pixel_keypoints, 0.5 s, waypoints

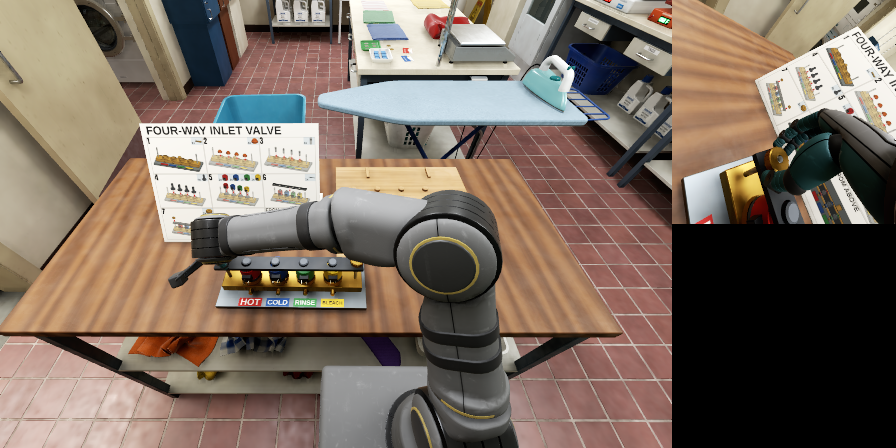R -245 74 610, -2 63 78, -54 -66 52, 28, tips 13 19 104, 20 59 106, 5 60 105. Base. Camera 1480, 0 -65 -76

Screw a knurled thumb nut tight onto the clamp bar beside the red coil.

R367498503388561505383539501t500500500i500497499m501493500 B500500500
